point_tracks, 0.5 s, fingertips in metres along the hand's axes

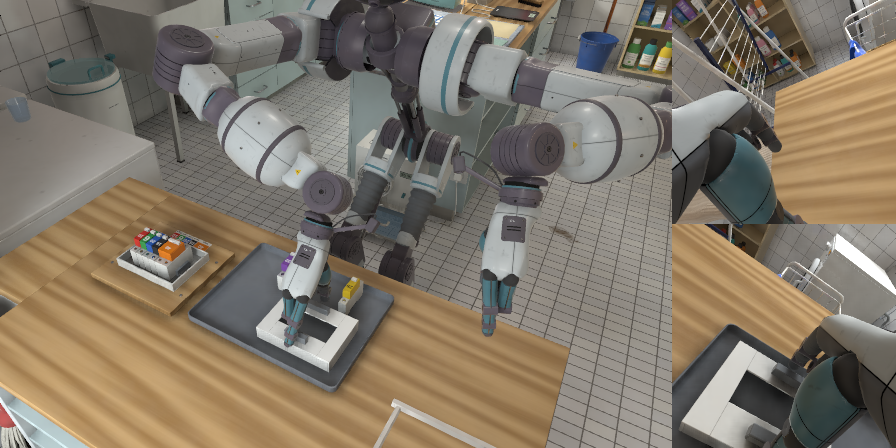R -56 184 1032, -1 79 62, -49 53 -69, 79, tips 21 -10 153, 21 125 154, 9 54 93. L 251 126 855, -1 77 63, 19 -62 76, 61, tips 21 -3 153, 21 -113 155, 9 -54 93. Camera 848, 1 -78 -63
0: (305.4, 271.4, 0.958)
1: (319.5, 299.5, 1.066)
2: (293.2, 331.8, 0.998)
3 thumb: (0.021, -0.010, 0.153)
4 index: (0.021, 0.125, 0.154)
5 middle: (0.009, 0.054, 0.093)
10: (501.9, 245.1, 0.779)
11: (485.9, 282.2, 0.885)
12: (487.5, 317.9, 0.824)
13 thumb: (0.021, -0.003, 0.153)
14 index: (0.021, -0.113, 0.155)
15 middle: (0.009, -0.054, 0.093)

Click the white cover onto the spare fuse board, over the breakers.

0: (305.3, 271.4, 0.957)
1: (318.5, 300.4, 1.063)
2: (293.9, 330.8, 1.000)
3 thumb: (0.021, -0.005, 0.153)
4 index: (0.021, 0.118, 0.154)
5 middle: (0.009, 0.055, 0.092)
10: (502.0, 245.0, 0.778)
11: (485.9, 282.1, 0.884)
12: (487.5, 317.7, 0.823)
13 thumb: (0.021, -0.002, 0.153)
